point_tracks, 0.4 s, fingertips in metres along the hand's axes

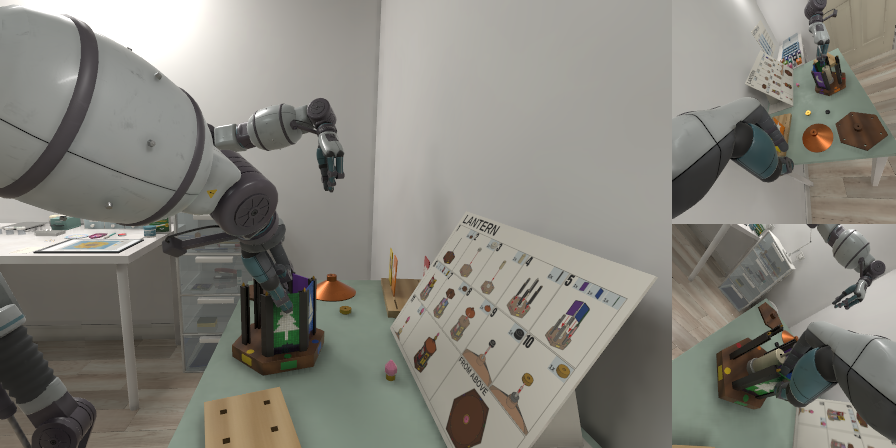R -89 126 630, 33 88 35, -15 -32 94, 5, tips 22 40 153, 24 76 155, 9 54 92. L -21 -120 1124, -2 98 18, -43 -17 89, 3, tips 22 -41 153, 24 -75 155, 8 -54 93. Base. Camera 371, 2 -98 -18
0: (255.7, 235.9, 0.588)
1: (283.7, 299.1, 0.619)
2: (283.5, 291.9, 0.642)
3 thumb: (0.022, 0.040, 0.153)
4 index: (0.024, 0.076, 0.155)
5 middle: (0.009, 0.054, 0.092)
10: (329.0, 144.6, 1.102)
11: (326.8, 183.9, 1.134)
12: (329.9, 184.5, 1.113)
13 thumb: (0.022, -0.041, 0.153)
14 index: (0.024, -0.075, 0.155)
15 middle: (0.008, -0.054, 0.093)
base: (0.000, 0.000, 0.000)

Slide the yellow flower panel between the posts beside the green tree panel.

0: (255.5, 221.0, 0.581)
1: (283.8, 285.5, 0.613)
2: (283.6, 279.0, 0.635)
3 thumb: (0.021, 0.040, 0.153)
5 middle: (0.009, 0.054, 0.093)
10: (332.0, 147.5, 1.093)
11: (330.2, 186.9, 1.128)
12: (334.7, 187.6, 1.104)
13 thumb: (0.022, -0.038, 0.153)
14 index: (0.024, -0.078, 0.155)
